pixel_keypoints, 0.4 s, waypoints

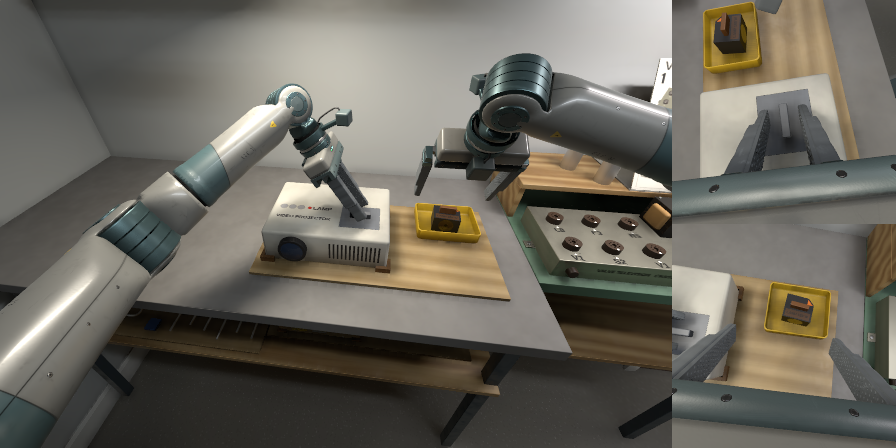R 237 -68 613, 7 35 93, 99 8 -11, 128. L 55 -35 678, 55 69 47, -14 63 -76, 40. Camera 522, 0 -77 -63

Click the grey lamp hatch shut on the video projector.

R636400501 L477377455507457457510435460
